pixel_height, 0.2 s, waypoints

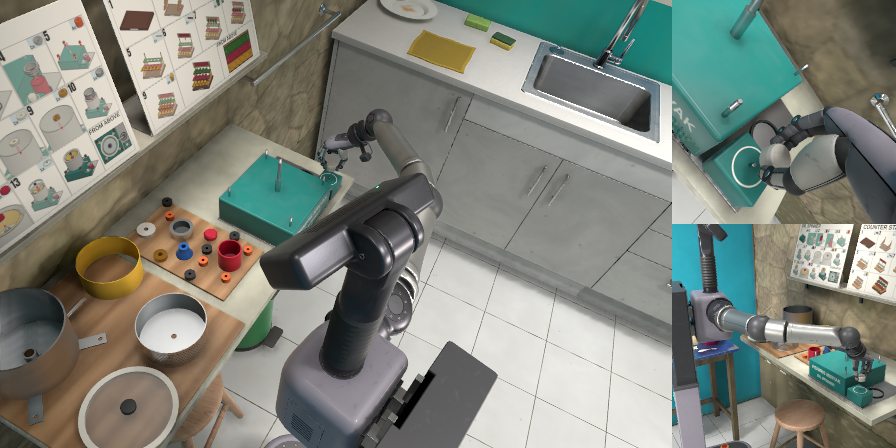R 132 915 1047, 0 100 -1, -95 0 30, 22, tips 13 21 104, 20 55 105, 5 57 105, -9 36 48. Base. Camera 1020, 12 74 67, 99 -16 0

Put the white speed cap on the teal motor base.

R330167092501501500485t500507498i500497499m500496499r500500500 B500500500
